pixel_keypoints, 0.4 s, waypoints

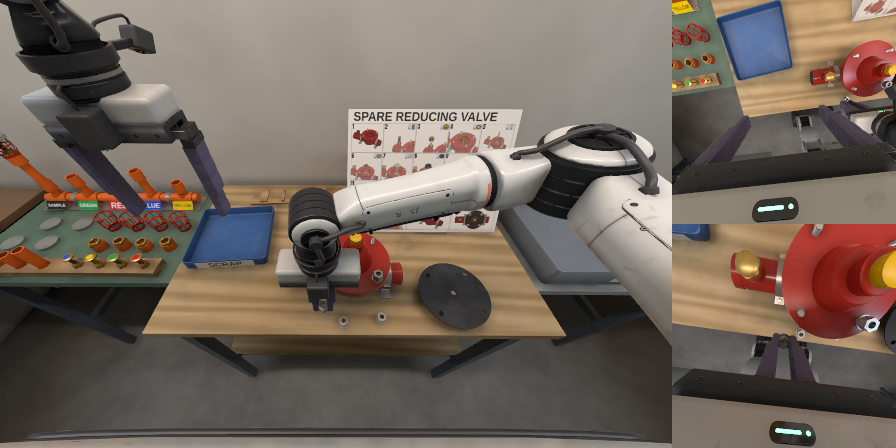R -27 167 471, 0 67 74, 100 0 0, 18. L -249 -29 357, 0 67 74, 100 1 0, 128. Base. Head 0 48. Camera 564, 0 -67 -74

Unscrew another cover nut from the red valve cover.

R485601637483635613492635613 L292363503390471503298471501 E499500
